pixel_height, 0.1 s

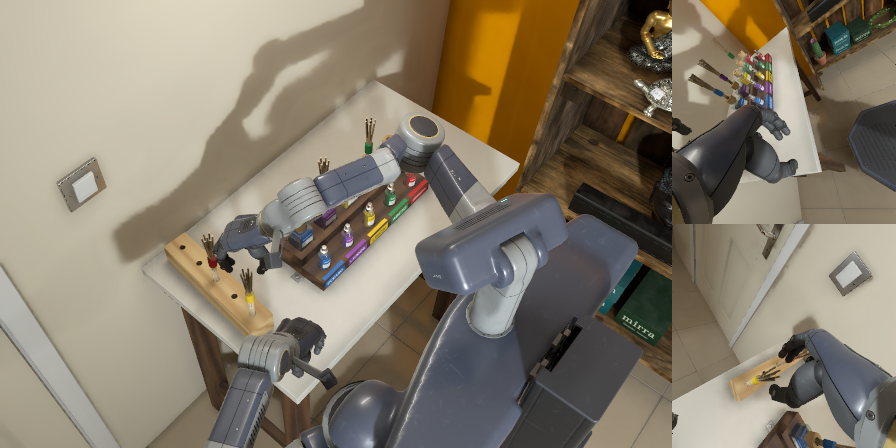R -157 1140 748, 0 100 0, -98 0 18, 45, tips 15 17 124, 23 77 125, 7 77 125, -10 41 66, -21 39 59. L -38 1241 604, 0 100 1, -43 1 -90, 40, tips 15 -19 124, 24 -74 126, 6 -74 125, -10 -40 66, -21 -39 59. Base. Camera 1382, 1 80 60, 100 -1 0

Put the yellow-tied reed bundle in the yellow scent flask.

R246271221500500500478t500512500i500490500m500489500r500499500l500500499 L306359141500500500499t500500500m500500500r500500500l500500500 B500500500
